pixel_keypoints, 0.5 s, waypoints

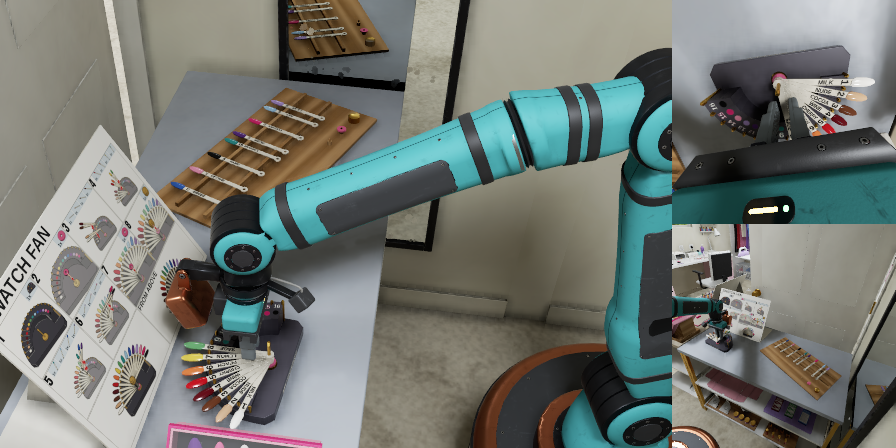R -128 182 1169, -3 75 66, -12 65 -75, 15. Camera 1729, 3 -75 -66

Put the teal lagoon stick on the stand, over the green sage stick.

R411519517417591517412619514
